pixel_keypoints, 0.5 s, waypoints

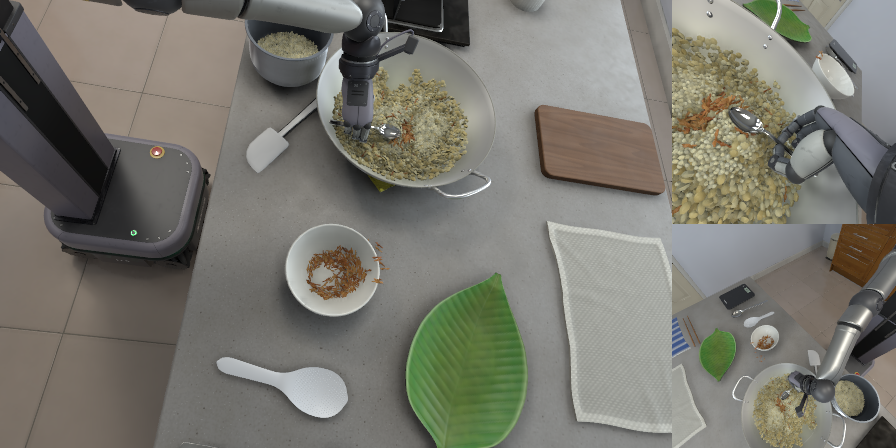R 49 -176 762, 3 25 97, -9 97 -24, 0, tips 14 29 91, 16 44 92, 5 37 58, -8 35 51. Camera 682, 15 -36 -92

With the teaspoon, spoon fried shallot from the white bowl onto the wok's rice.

R535301479518352478519367477t500502498i500497498m500500500r500500500
